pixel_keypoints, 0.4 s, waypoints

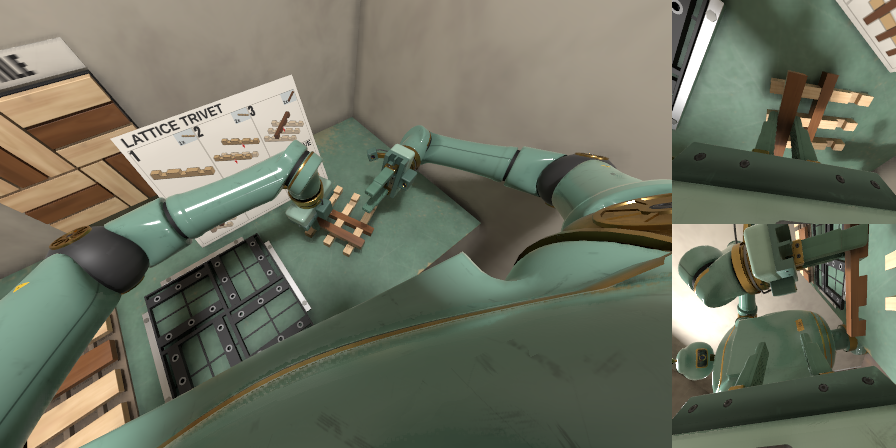R 72 -52 467, -63 67 -39, 1 51 86, 46. L -44 -6 570, 11 42 90, 51 -80 32, 19. Base. Camera 568, 0 -50 -86

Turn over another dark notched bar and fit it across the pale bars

R563413499535446500531475500 L484455575488493550485501557 B500500500
